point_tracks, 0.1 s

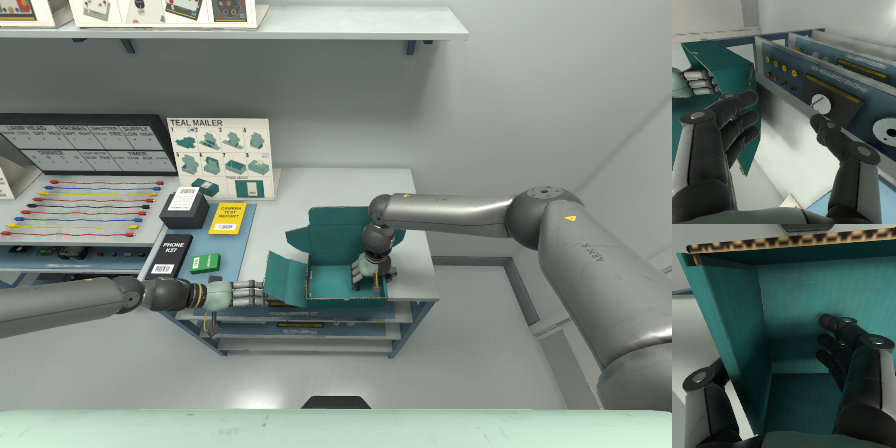R 111 173 839, 4 61 79, -100 5 1, 75, tips 0 -47 145, 23 46 147, 0 46 147, -23 46 147. L -228 213 769, 71 23 67, -69 43 59, 58, tips 0 39 145, 23 -37 146, 0 -37 146, -23 -37 147. Base. Head 0 52. Camera 1640, 0 -62 -79
0: (374.0, 259.2, 0.744)
1: (386.4, 278.1, 0.839)
2: (355.6, 279.7, 0.839)
3: (0.000, -0.047, 0.145)
4: (0.023, 0.046, 0.147)
5: (0.000, 0.046, 0.147)
6: (-0.023, 0.046, 0.147)
10: (211.8, 295.7, 0.689)
11: (247.7, 301.5, 0.792)
12: (261.9, 294.2, 0.746)
13: (0.000, 0.039, 0.145)
14: (0.023, -0.037, 0.146)
15: (0.000, -0.037, 0.146)
16: (-0.023, -0.037, 0.147)
base: (0.000, 0.000, 0.000)
head: (0.000, 0.908)

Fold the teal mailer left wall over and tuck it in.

0: (372.3, 261.3, 0.752)
1: (386.9, 279.5, 0.845)
2: (354.8, 281.4, 0.849)
3: (0.000, -0.048, 0.145)
4: (0.023, 0.051, 0.147)
5: (0.000, 0.050, 0.147)
6: (-0.023, 0.050, 0.147)
10: (217.8, 287.3, 0.680)
11: (252.3, 296.0, 0.782)
12: (267.7, 288.0, 0.739)
14: (0.023, -0.037, 0.147)
15: (0.000, -0.036, 0.147)
16: (-0.023, -0.038, 0.147)
